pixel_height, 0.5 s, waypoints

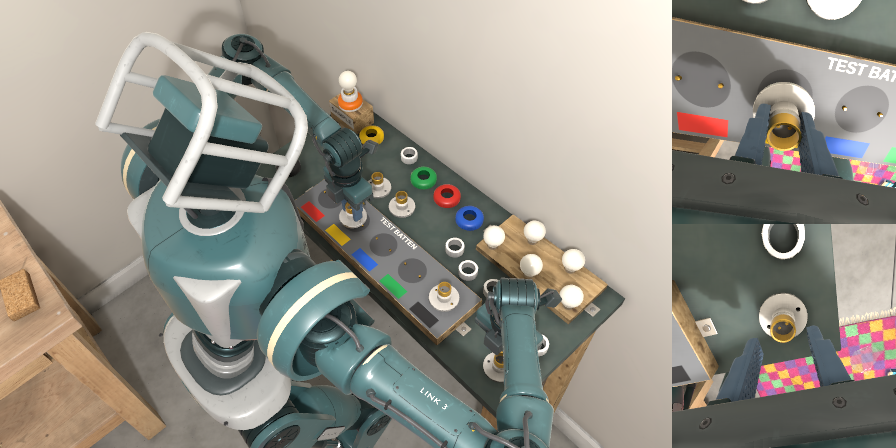R 189 1119 489, 1 100 0, 64 0 -77, 45. L -87 1118 840, 1 100 1, 61 0 -79, 28. Base. Camera 1195, -9 81 58, 99 11 0

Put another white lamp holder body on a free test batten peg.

L354211064500500500494 B500500500
